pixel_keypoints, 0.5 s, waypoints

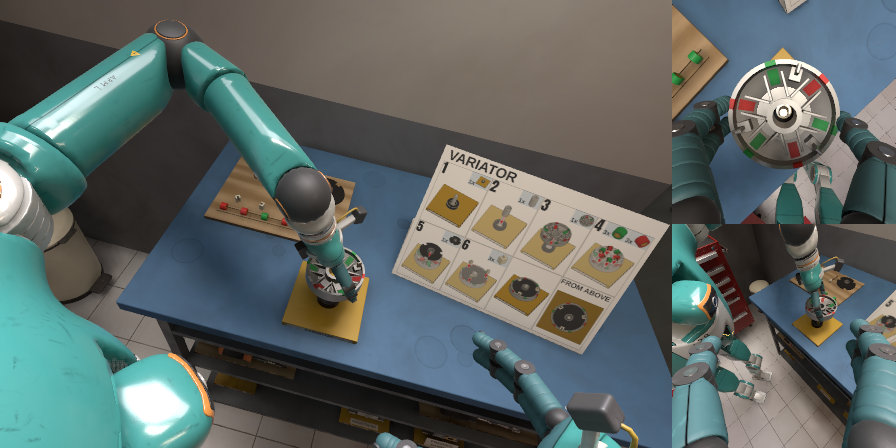R 104 162 355, -63 -21 74, 76 -38 54, 126, tips 0 -75 146, 12 74 147, -12 74 147. L -3 83 683, 17 51 84, 50 69 -52, 101, tips 0 60 146, 12 -58 147, -12 -58 147. Base. Camera 687, 14 -65 -75

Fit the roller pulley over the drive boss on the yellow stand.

R751877499557833499650689499 L483527518511606522483541509t500475501i500520501m500520501 B500500500
